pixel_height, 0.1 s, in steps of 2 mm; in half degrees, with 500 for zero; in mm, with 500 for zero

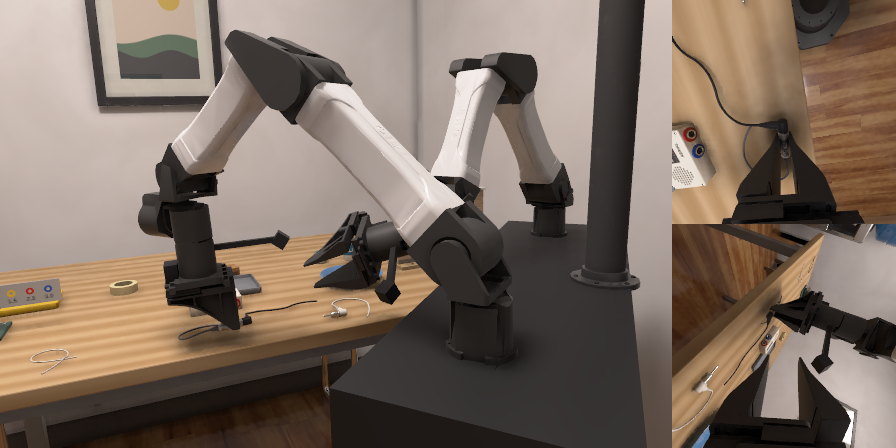R -39 214 735, -91 29 29, -35 -92 -20, 38. L -174 291 744, 4 100 6, 27 5 -96, 12. Camera 1082, -1 18 98, 100 4 0

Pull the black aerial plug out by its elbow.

R299277430500500500500 L235312402504491492490
